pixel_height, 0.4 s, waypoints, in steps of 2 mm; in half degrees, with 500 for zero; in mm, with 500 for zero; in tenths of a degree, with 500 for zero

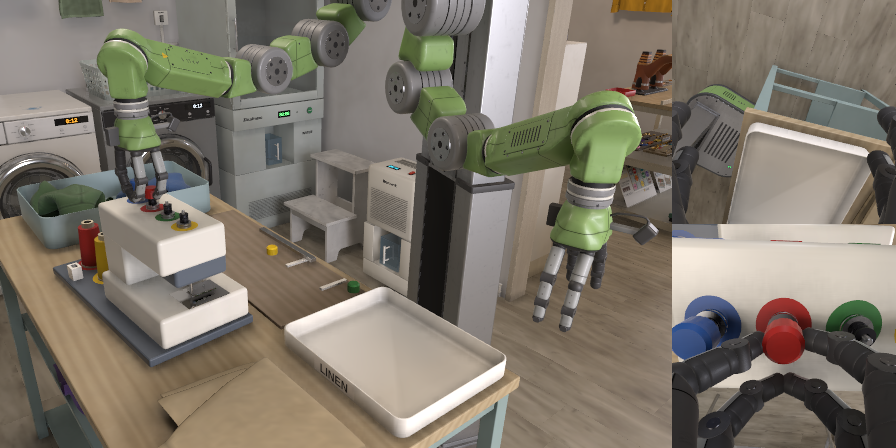R -364 382 1034, 0 100 0, 73 0 -69, 20, tips 17 -17 145, 18 18 145, -18 4 145, -18 -5 145. L 349 424 737, 0 100 0, -61 0 -79, 126, tips 18 74 147, 18 -74 147, -18 -74 147, -18 74 147. Base. Camera 1422, 1 39 92, 100 -1 0

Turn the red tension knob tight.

R142191521500501500504t500497500i500503500m500502500r500498500 L568295499500501501500 B500501500
